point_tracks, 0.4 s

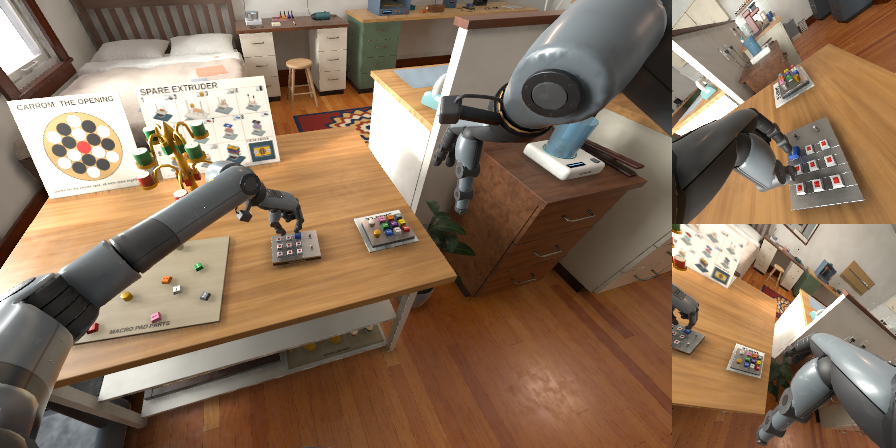R 183 -69 434, 0 70 72, 7 -72 69, 96, tips 17 -13 122, 29 106 124, 6 107 125, -18 107 121. L -127 13 751, 3 70 71, -89 34 -30, 9, tips 17 -28 124, 25 -64 125, 6 -44 75, -13 -40 67. Camera 1406, 0 -69 -72
0: (480.8, 101.6, 0.347)
1: (460.9, 203.5, 0.393)
2: (444.1, 158.4, 0.474)
3: (0.017, -0.013, 0.122)
4: (0.029, 0.106, 0.124)
5: (0.006, 0.107, 0.125)
6: (-0.018, 0.107, 0.121)
10: (280.8, 193.2, 0.666)
11: (283.2, 229.5, 0.747)
12: (293.2, 225.8, 0.755)
13: (0.017, -0.028, 0.124)
14: (0.025, -0.064, 0.125)
15: (0.006, -0.044, 0.075)
16: (-0.013, -0.040, 0.067)

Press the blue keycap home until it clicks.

0: (481.0, 101.7, 0.348)
1: (461.1, 203.5, 0.394)
2: (444.3, 158.4, 0.474)
10: (282.7, 193.9, 0.669)
11: (284.9, 230.0, 0.750)
12: (295.0, 226.2, 0.759)
15: (0.006, -0.044, 0.074)
16: (-0.013, -0.040, 0.066)
